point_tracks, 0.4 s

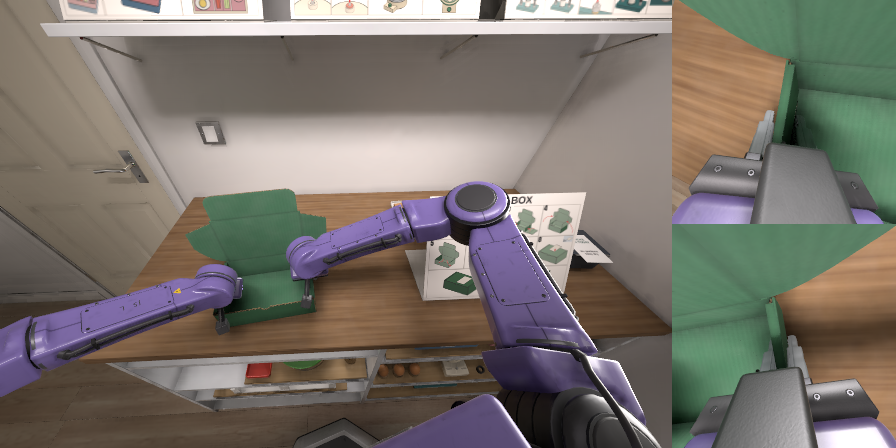R -77 158 686, -6 40 91, 98 -13 13, 13. L -317 191 647, -32 30 90, 95 7 32, 29. Base. Head -18 43. Camera 609, 0 -73 -68
0: (308.0, 265.4, 0.577)
1: (304.4, 275.3, 0.684)
2: (315.2, 273.6, 0.689)
10: (219.5, 287.3, 0.540)
11: (234.6, 288.8, 0.655)
12: (215.9, 289.1, 0.640)
base: (0.000, 0.000, 0.000)
head: (-0.316, 0.749)

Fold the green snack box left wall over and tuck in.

0: (307.8, 266.6, 0.583)
1: (306.6, 276.0, 0.691)
2: (313.1, 274.9, 0.693)
10: (220.5, 290.1, 0.550)
11: (236.7, 290.9, 0.667)
12: (215.3, 291.2, 0.649)
